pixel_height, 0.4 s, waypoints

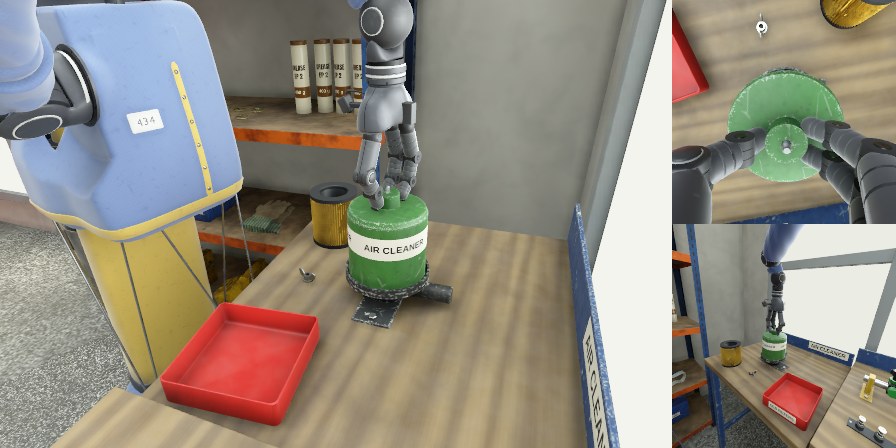R 70 296 671, 1 100 0, 63 0 78, 31, tips 0 -27 177, 15 26 178, -15 27 178. Base. Camera 505, -2 46 89, 100 5 0

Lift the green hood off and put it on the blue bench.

R385177235500500501485t500517494i500488496m500487496 B500500500
